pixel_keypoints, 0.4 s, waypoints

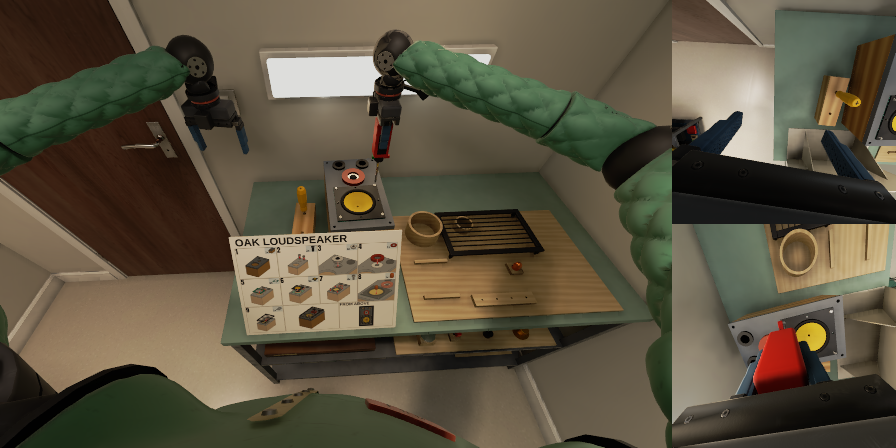R 127 -235 735, 1 62 78, 8 78 -62, 42. L -302 -207 712, 0 63 78, 99 10 -8, 110. Base. Camera 780, 0 -63 -78

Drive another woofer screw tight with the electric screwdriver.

R550309502542365497545381506 L371318500411386500365381500
